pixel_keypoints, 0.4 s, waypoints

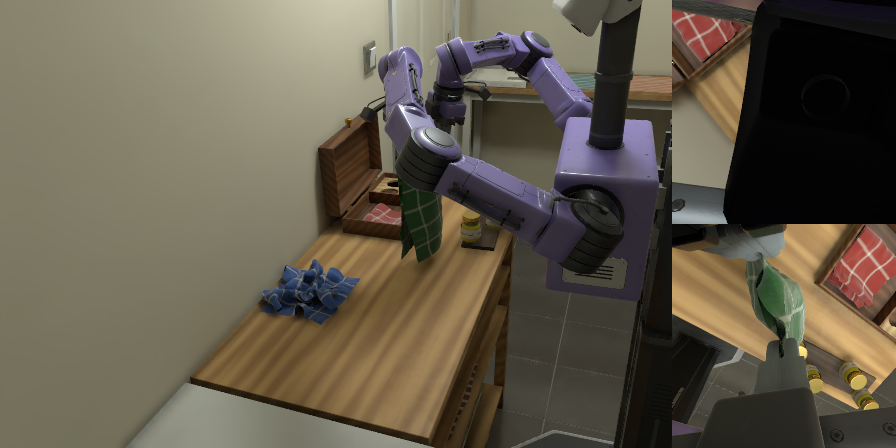R 238 -179 1519, -8 84 54, -37 -52 77, 2. L 151 -157 1491, 8 80 59, 37 53 -77, 2. Base. Camera 1642, -7 -89 -45

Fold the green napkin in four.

R606296524601371522592364523 L570312508569385513565380508 B500500500
